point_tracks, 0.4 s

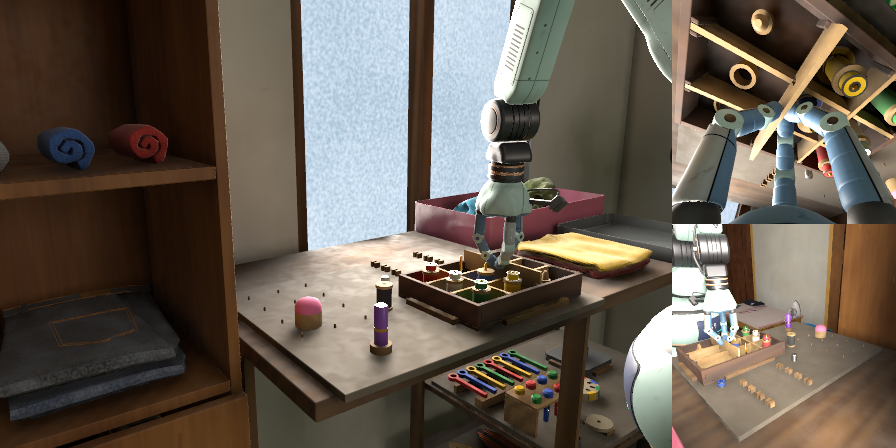R 297 66 980, 1 96 27, -84 15 -52, 0, tips 0 -10 146, 5 5 145, -5 5 146. Base. Camera 366, -2 -97 -23
0: (503.2, 195.0, 0.948)
1: (502.0, 258.5, 0.985)
2: (494.5, 260.6, 0.975)
3: (0.000, -0.010, 0.146)
4: (0.005, 0.005, 0.145)
5: (-0.005, 0.005, 0.146)
base: (0.000, 0.000, 0.000)

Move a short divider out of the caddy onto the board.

0: (503.5, 189.3, 0.946)
1: (507.8, 251.8, 0.990)
2: (489.1, 256.7, 0.965)
3: (0.000, 0.015, 0.129)
4: (-0.023, -0.013, 0.119)
5: (0.022, -0.013, 0.120)
